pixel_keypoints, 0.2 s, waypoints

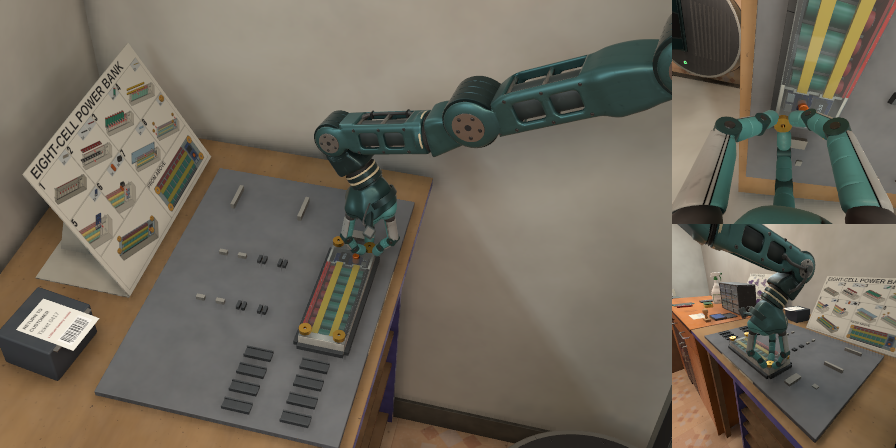R 62 39 1728, 0 72 69, -84 -38 40, 16, tips 0 -16 153, 13 8 152, -14 8 152. Base. Camera 1267, 0 -73 -68

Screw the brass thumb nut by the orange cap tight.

R535457500536534500531523500t500513494i488493493m513492493 B500500500
